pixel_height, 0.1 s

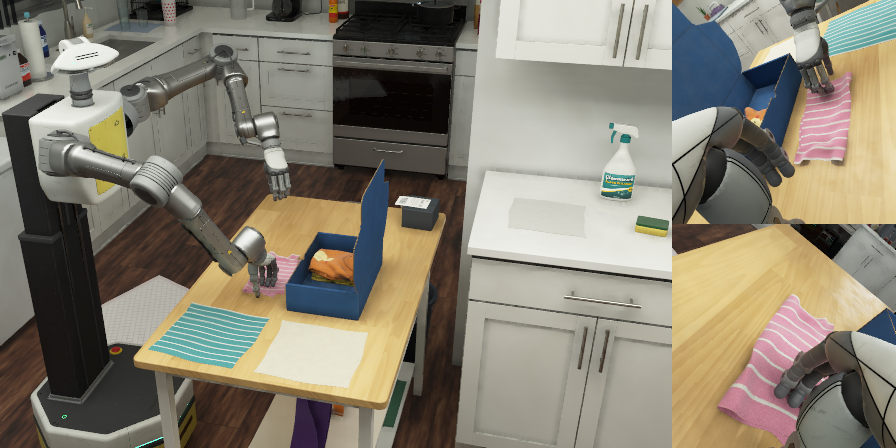R -229 1228 2009, -1 100 -3, 29 3 96, 47, tips 13 19 134, 25 82 135, 6 82 135, -11 83 132. L -205 1073 2357, 0 100 0, -39 0 92, 40, tips 14 -23 134, 25 -79 135, 7 -79 135, -11 -79 131. Base. Camera 1245, 0 45 89, 100 0 0

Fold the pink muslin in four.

R253286017499510500501t500500500i500501500m500500500r500500500 L274192172500500500499t500500500i500500500m500500500r500501500 B500500500
